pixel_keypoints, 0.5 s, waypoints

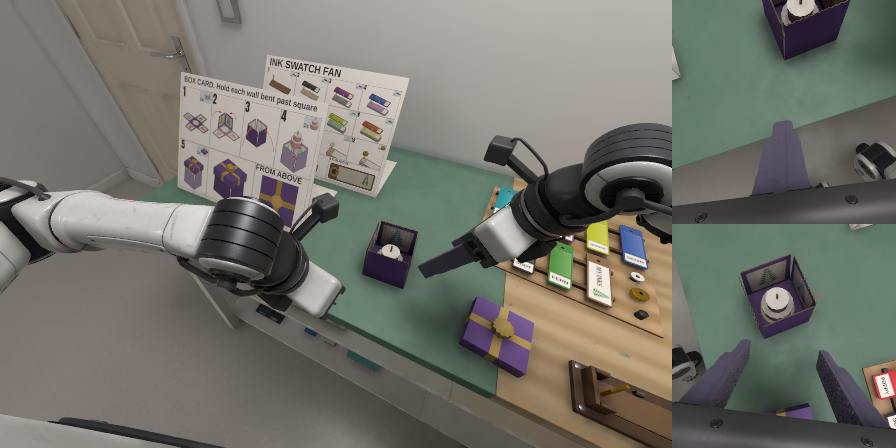R 187 56 456, -26 40 88, 81 -41 43, 80. L -24 122 462, 23 42 88, 80 44 -41, 0. Base. Camera 491, 0 -68 -73

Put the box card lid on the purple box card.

R689551450602588497665573446 L461578500 B500500500
